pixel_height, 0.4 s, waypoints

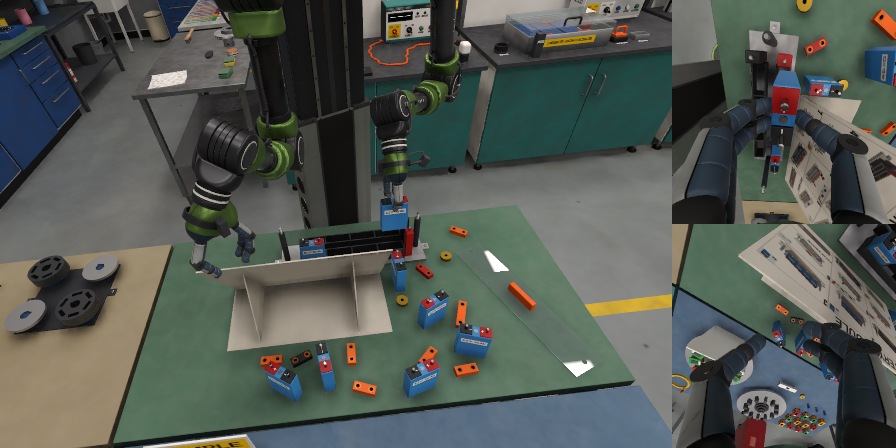R -247 533 474, 0 100 0, 71 0 71, 41, tips 0 -29 145, 12 29 146, -12 29 146. L 105 639 748, 1 100 0, 10 0 -100, 19, tips 0 18 144, 12 -19 146, -12 -19 146. Base. Camera 859, -5 69 73, 100 7 0

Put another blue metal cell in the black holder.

R228261326500500500501t500500500i500500500m500500500 L390220151503501500485t500473487i500525489m500524490 B500500500
